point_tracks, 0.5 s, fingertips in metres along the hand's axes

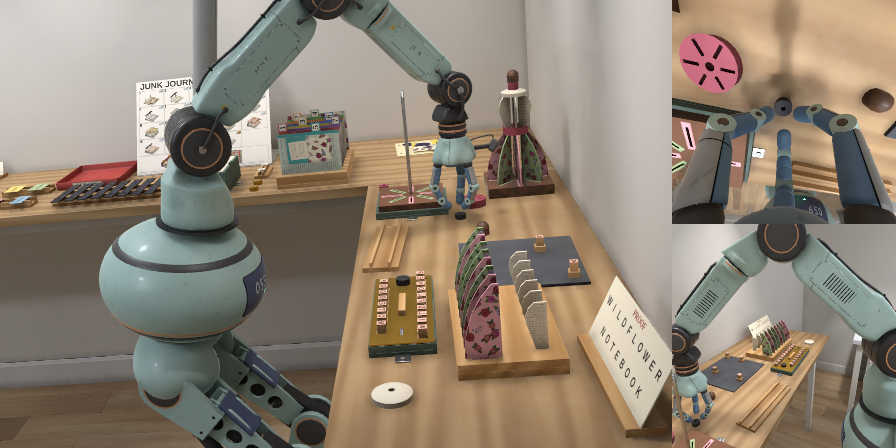R 267 -49 1851, 11 94 32, -36 33 -87, 26, tips 0 -21 146, 18 10 146, -18 11 147. Base. Camera 604, -11 -94 -31
0: (452.8, 147.5, 1.813)
1: (458.9, 197.4, 1.871)
2: (454.0, 203.9, 1.831)
3 thumb: (0.000, -0.021, 0.146)
4 index: (0.018, 0.010, 0.146)
5 middle: (-0.018, 0.011, 0.147)
base: (0.000, 0.000, 0.000)

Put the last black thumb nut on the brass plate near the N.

0: (455.2, 152.7, 1.818)
1: (461.2, 201.8, 1.879)
2: (456.3, 209.2, 1.833)
3 thumb: (0.000, -0.024, 0.146)
4 index: (0.021, 0.012, 0.146)
5 middle: (-0.022, 0.012, 0.147)
